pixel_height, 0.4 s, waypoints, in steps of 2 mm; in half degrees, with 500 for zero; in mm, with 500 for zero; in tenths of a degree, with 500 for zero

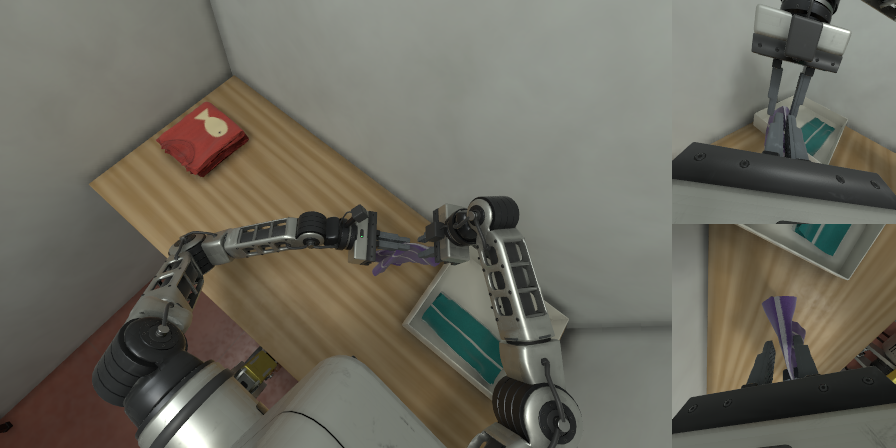R 251 647 189, -20 98 1, -8 -1 -100, 26. L 200 636 191, 98 18 -8, -8 0 -100, 5. Base. Camera 1653, 7 94 35, 100 -8 0

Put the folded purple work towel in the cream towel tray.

R424245505500500505518 L402243509500500500501
